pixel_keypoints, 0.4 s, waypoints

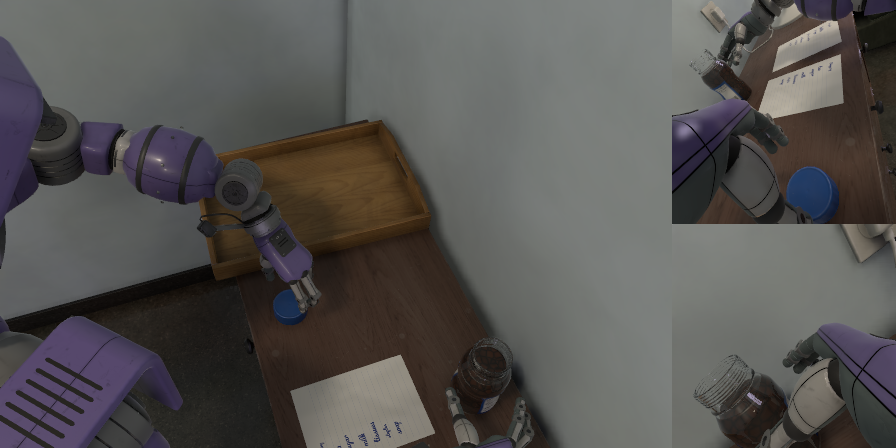R 229 274 834, 18 -53 83, 98 14 -12, 90, tips 15 -5 125, 21 100 126, 4 101 125, -12 101 122. L -87 118 980, 0 61 80, -75 -52 40, 75, tips 15 -2 124, 24 -93 126, 6 -92 125, -10 -40 66. Camera 933, 0 -61 -79

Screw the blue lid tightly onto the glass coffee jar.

R647822561611718553676736554t500501499i500499499m500497500r500497500 L448564546437595540470637544t500497500i500502500m500504500r500500501
